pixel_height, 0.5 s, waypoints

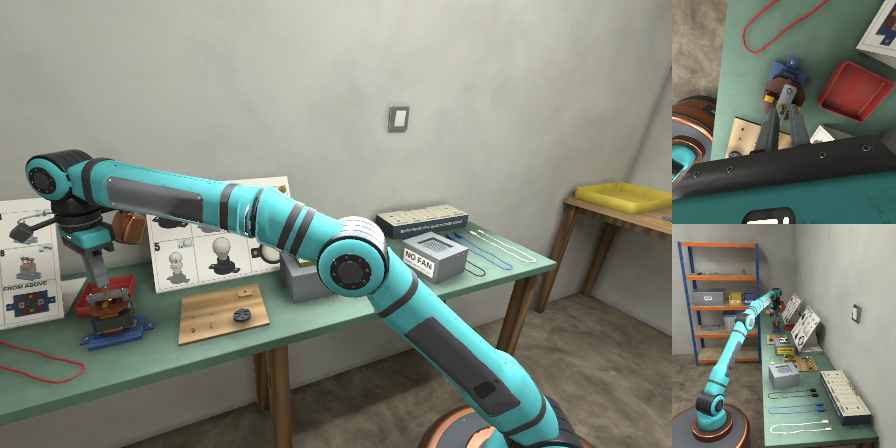R -493 372 560, 1 100 0, -85 1 53, 15. Camera 521, 1 39 92, 100 -2 0

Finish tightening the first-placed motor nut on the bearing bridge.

R115275149500367501500
